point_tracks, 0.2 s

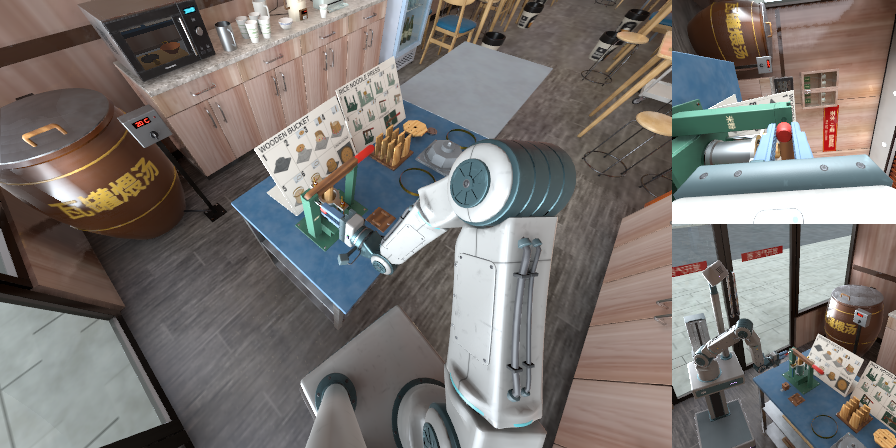R -29 -41 666, -73 -58 35, 1 -53 -85, 20. Base. Head 56 59. Camera 1533, 0 -52 -85
0: (356.3, 233.1, 0.623)
1: (325.5, 213.0, 0.683)
2: (325.1, 205.1, 0.649)
base: (0.000, 0.000, 0.000)
head: (0.973, 1.024)

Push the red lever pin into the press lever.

0: (351.0, 229.1, 0.630)
1: (320.9, 207.6, 0.682)
2: (320.6, 203.5, 0.664)
